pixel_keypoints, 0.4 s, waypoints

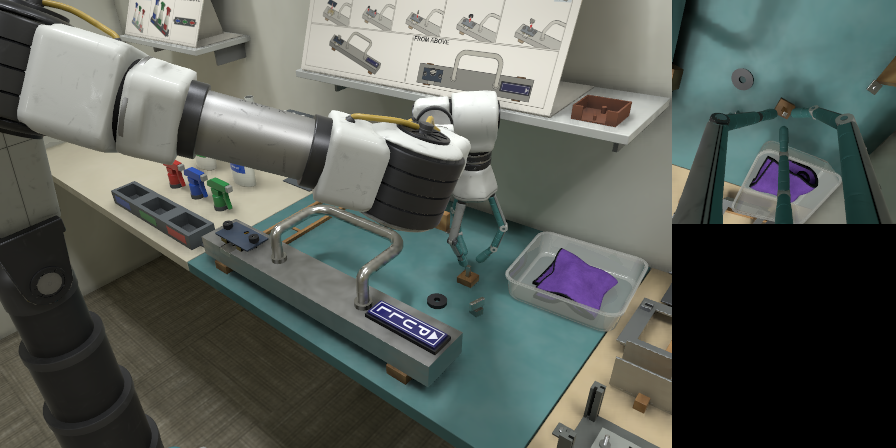R 259 63 1028, 11 83 55, 68 -47 57, 25, tips 0 -18 199, 17 10 199, -16 9 200. Base. Camera 672, -8 -85 -52

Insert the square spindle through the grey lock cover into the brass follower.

R632487514625570515635555511t500504499i497498499m505497499 B500500500
